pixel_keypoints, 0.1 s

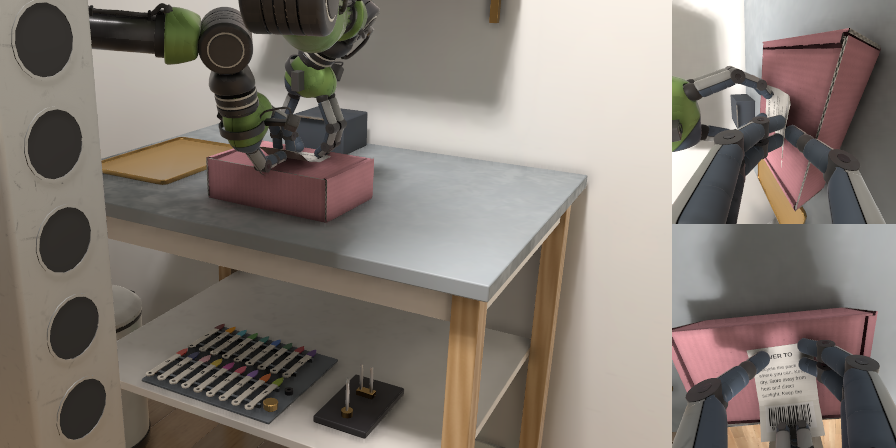R -42 -131 1328, 0 93 37, 86 19 -47, 30, tips 0 -24 144, 12 23 145, -12 23 145. L -87 -117 1246, 36 28 89, -27 94 -19, 0, tips 0 9 146, 12 -7 147, -12 -6 147. Base. Camera 1170, 2 -94 -34

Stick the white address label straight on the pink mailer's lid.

R473272497461375497489382495t500498501i500503501m500501501 L410343501443399501447377501t500493496i500507497m500507497 B500500500
